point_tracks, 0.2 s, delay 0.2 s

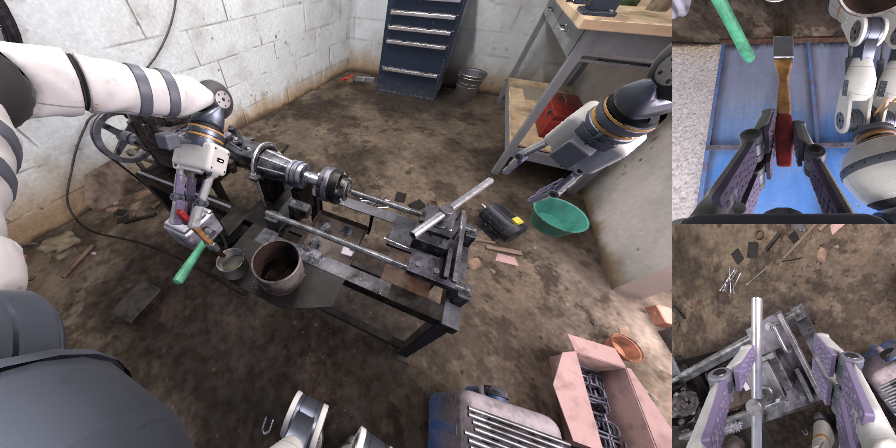R 374 -86 439, 4 32 95, 58 76 -28, 60. L -287 -13 438, -23 97 3, 95 23 -20, 17. Camera 598, 0 -62 -78
0: (589.3, 137.4, 0.325)
1: (509.5, 164.8, 0.450)
2: (543.0, 193.8, 0.428)
10: (200.8, 156.2, 0.434)
11: (195.8, 218.6, 0.434)
12: (180.2, 214.4, 0.441)

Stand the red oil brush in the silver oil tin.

0: (588.8, 137.4, 0.326)
1: (509.1, 164.9, 0.451)
2: (542.7, 193.8, 0.428)
10: (208.3, 166.7, 0.469)
11: (197.6, 223.3, 0.466)
12: (189.5, 220.9, 0.470)
